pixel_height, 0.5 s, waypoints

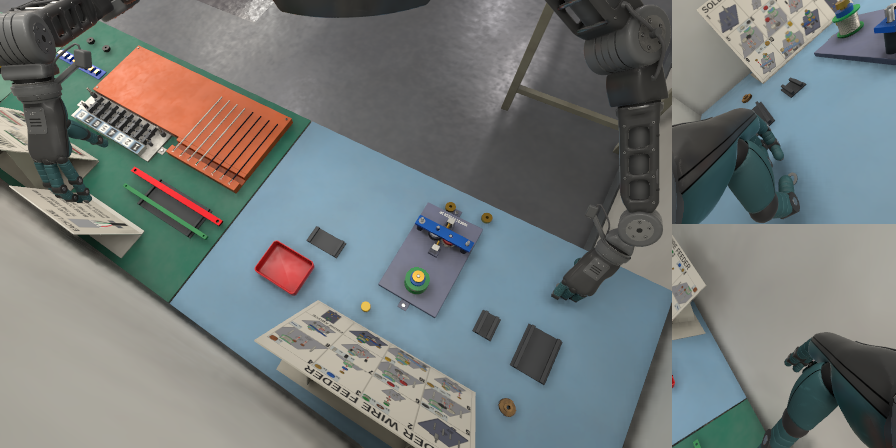R -507 563 379, 0 100 0, -6 0 -100, 96, tips 15 -12 123, 21 106 124, 4 106 125, -13 107 122. L 450 958 236, -3 100 -4, 69 5 72, 12, tips 17 -28 107, 18 -66 108, 7 -44 74, -10 -40 66. Base. Camera 974, -9 91 40, 100 10 0

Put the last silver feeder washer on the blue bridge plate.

R092168411 L560286011500500499501t500500500i500500500m500500500r500500499 B500500500
